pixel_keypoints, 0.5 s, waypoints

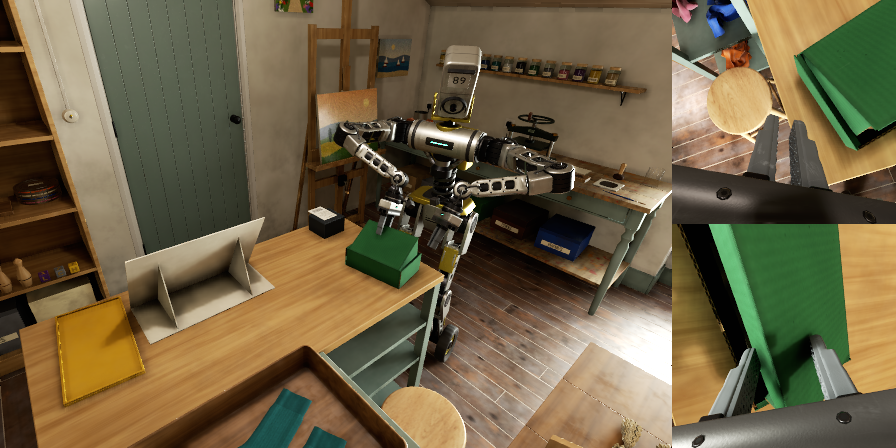R 178 29 1445, -29 95 13, -54 -5 -84, 47. L 333 71 1299, -45 88 13, -17 -23 96, 12. Base. Camera 845, 4 -88 -48

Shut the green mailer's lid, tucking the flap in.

R556470513550515513541513505 L611483480595528491596531498 B500500500
